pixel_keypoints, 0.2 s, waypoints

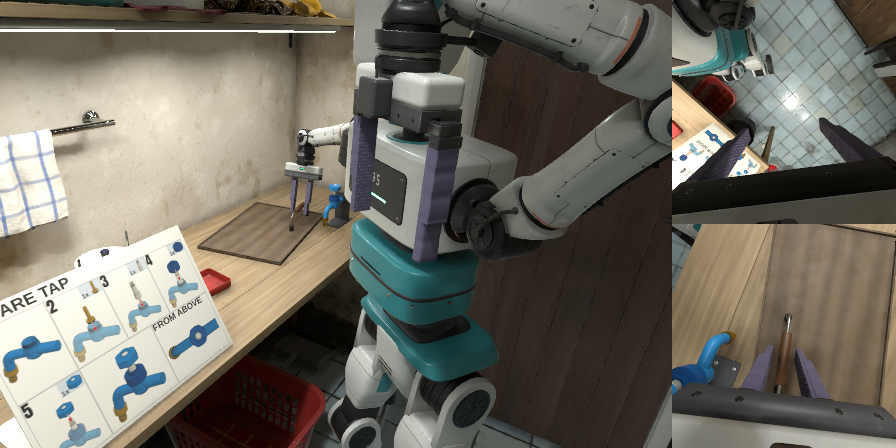R -133 -50 1682, -13 98 16, -95 -17 25, 40. L 61 -2 526, -5 91 41, 43 39 -81, 128. Base. Camera 707, 5 -91 -41

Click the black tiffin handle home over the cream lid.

R467429500465479503460477497 L564338500 B500500500
